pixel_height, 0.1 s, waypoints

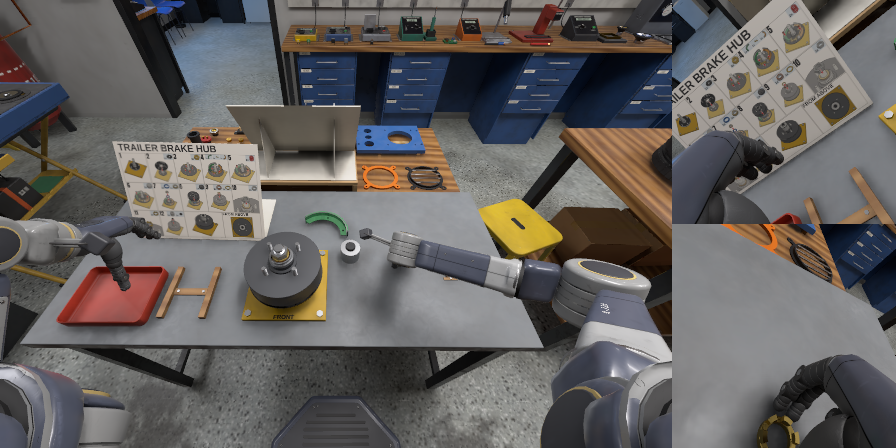R 189 664 418, 0 100 0, 48 0 88, 38, tips 16 23 124, 24 77 125, 7 75 125, -10 41 64, -21 39 58. L -394 438 278, -1 100 0, 0 0 -100, 96, tips 15 12 123, 21 -106 124, 4 -106 125, -13 -107 122, -28 -104 102. Base. Head 0 50. Camera 678, 0 77 64, 100 0 0

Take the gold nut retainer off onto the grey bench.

R398257021500500500501t499494501i500500501m500502501r500500502l500500502 L139257239500500499500 B501500500 E503498
